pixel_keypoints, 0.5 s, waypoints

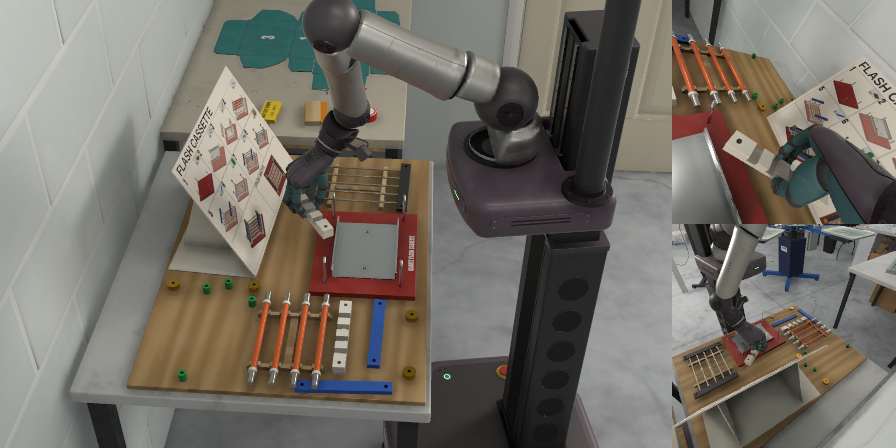R -60 -34 2004, 1 78 63, -89 29 -35, 19, tips 15 29 124, 23 62 125, 7 63 125, -10 43 56, -22 42 51. Base. Camera 1345, -1 -78 -63

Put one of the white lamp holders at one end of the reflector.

R511370507513434508508443506t502523492i498488496m499490496r500500500l501500500 B500500500
